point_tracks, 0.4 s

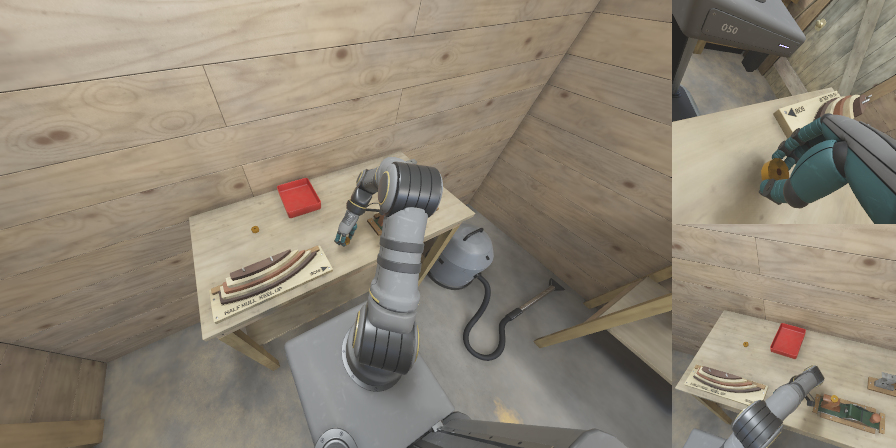R 35 57 773, 0 62 78, -69 56 -45, 21, tips 13 21 105, 18 55 106, 3 54 106. Base. Camera 1554, 0 -63 -77
0: (346.8, 217.0, 0.679)
1: (349.2, 235.9, 0.782)
2: (341.2, 243.0, 0.763)
3: (0.013, 0.021, 0.105)
4: (0.018, 0.055, 0.106)
5: (0.003, 0.054, 0.106)
base: (0.000, 0.000, 0.000)

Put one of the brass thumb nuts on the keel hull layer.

0: (333.7, 204.9, 0.579)
1: (332.8, 219.7, 0.694)
2: (326.8, 224.9, 0.686)
3: (0.013, 0.032, 0.102)
4: (0.017, 0.048, 0.104)
5: (0.003, 0.051, 0.104)
